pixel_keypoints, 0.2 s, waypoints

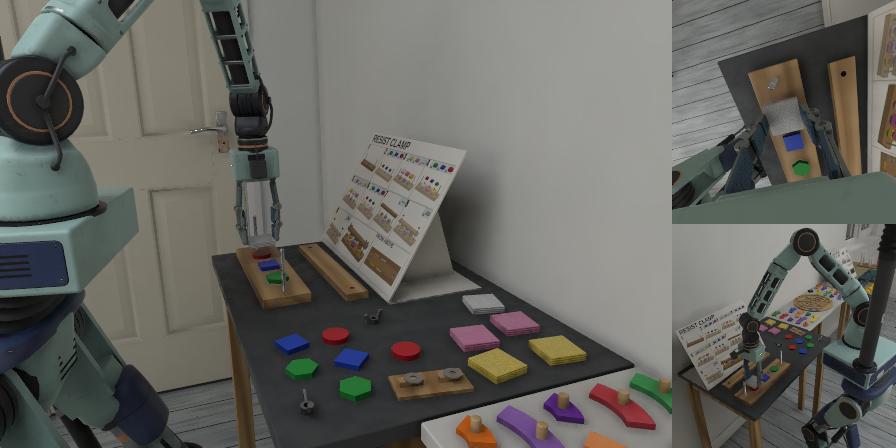R -167 18 1131, 3 96 27, 95 -12 30, 55. Base. Camera 386, -3 -96 -26

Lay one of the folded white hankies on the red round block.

R419439504408521505439515503
